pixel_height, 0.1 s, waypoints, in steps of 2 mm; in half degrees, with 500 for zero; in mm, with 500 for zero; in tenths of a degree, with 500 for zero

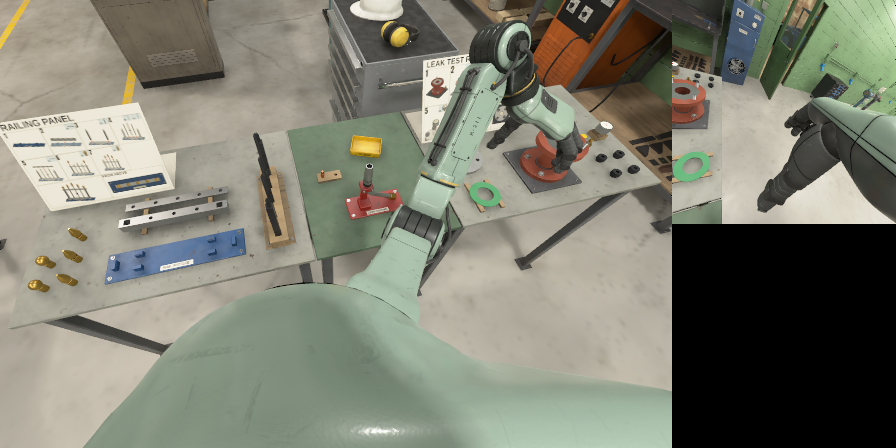R 422 475 480, 16 99 7, 91 -12 -40, 115, tips 19 -13 148, 27 125 149, 5 118 150, -16 123 146. Base. Camera 1737, 0 86 52, 100 0 0

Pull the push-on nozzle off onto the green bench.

R526148631500500500466t500500500i493500499m503435445r502426434 B499500500
